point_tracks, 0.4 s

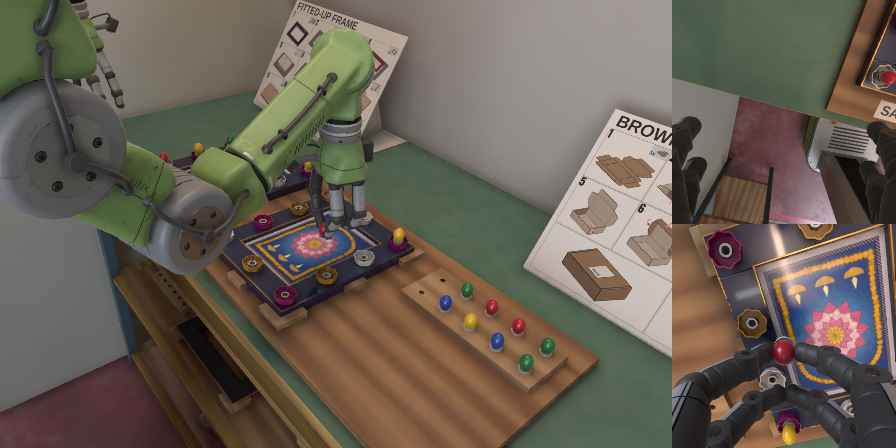R -1 -1 847, -4 83 56, -41 -52 75, 13, tips 19 -14 146, 18 15 146, -18 7 143, -18 -6 143. L -495 -259 1082, -5 83 56, 80 37 -48, 126, tips 18 74 147, 18 -74 147, -18 -74 147, -18 74 147. Base. Camera 584, 5 -83 -56
0: (338.0, 153.6, 0.781)
1: (338.9, 228.1, 0.835)
2: (330.5, 217.3, 0.860)
3: (0.019, -0.014, 0.146)
4: (0.018, 0.015, 0.146)
5: (-0.018, 0.007, 0.143)
6: (-0.018, -0.006, 0.143)
10: (74.8, 32.2, 1.015)
11: (109.9, 103.2, 1.047)
12: (67.8, 84.6, 1.117)
13: (0.018, 0.074, 0.147)
14: (0.018, -0.074, 0.147)
15: (-0.018, -0.074, 0.147)
16: (-0.018, 0.074, 0.147)
base: (0.000, 0.000, 0.000)

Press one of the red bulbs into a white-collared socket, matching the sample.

0: (272.5, 141.1, 0.807)
1: (276.1, 212.0, 0.867)
2: (271.2, 205.9, 0.881)
3: (0.019, -0.006, 0.143)
4: (0.018, 0.002, 0.141)
5: (-0.018, 0.003, 0.141)
6: (-0.018, -0.002, 0.141)
10: (74.7, 32.2, 1.015)
11: (109.8, 103.1, 1.047)
12: (67.7, 84.6, 1.117)
